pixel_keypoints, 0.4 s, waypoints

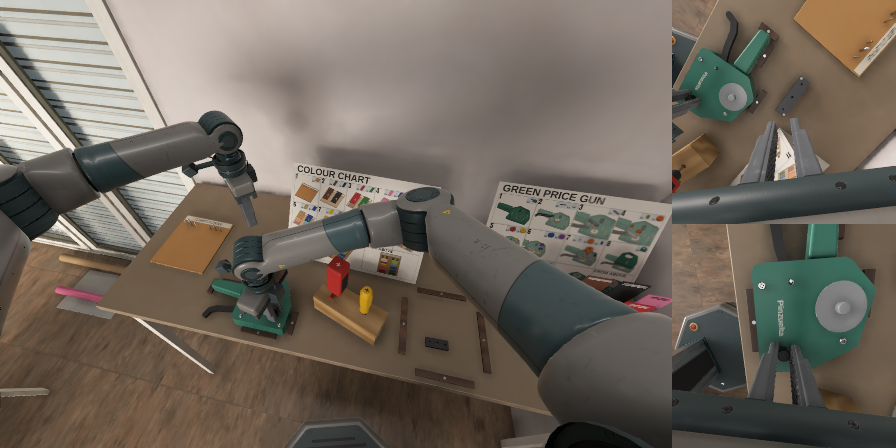R -162 235 736, 1 65 76, 39 -70 60, 17. L -235 -15 758, 0 66 76, -53 -64 55, 19. Base. Camera 762, 0 -65 -76

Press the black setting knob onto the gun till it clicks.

R429598500436635507440625493 L402441497411484497416497497 B500500500
